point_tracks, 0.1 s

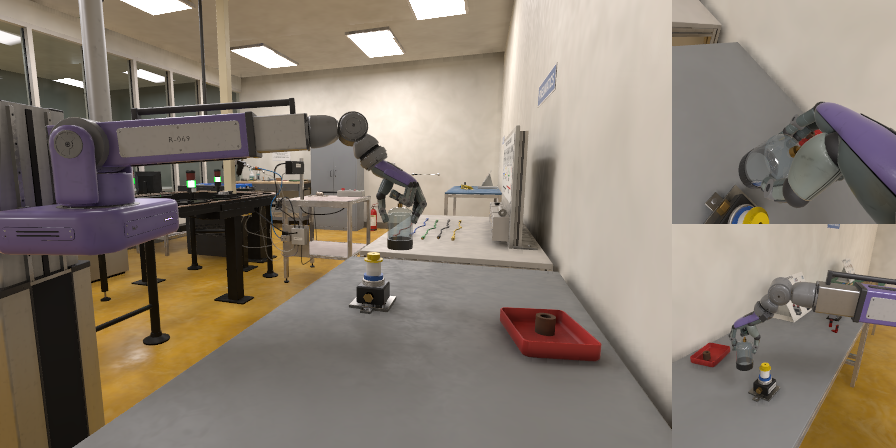R 151 -16 908, 1 99 14, 99 2 -16, 50, tips 16 13 122, 24 79 123, 6 78 123, -8 29 64, -17 31 57. Base. Camera 312, -1 -99 -14
0: (400.5, 163.8, 0.891)
1: (384.6, 215.9, 0.914)
2: (415.1, 216.2, 0.902)
3: (0.016, 0.013, 0.122)
4: (0.024, 0.079, 0.123)
5: (0.006, 0.078, 0.123)
6: (-0.008, 0.029, 0.064)
7: (-0.017, 0.031, 0.057)
base: (0.000, 0.000, 0.000)

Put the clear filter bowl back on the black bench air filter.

0: (391.5, 159.2, 0.877)
1: (378.7, 212.4, 0.895)
2: (402.9, 212.2, 0.895)
3: (0.017, 0.041, 0.115)
4: (0.022, 0.065, 0.121)
5: (0.006, 0.063, 0.119)
6: (-0.008, 0.029, 0.063)
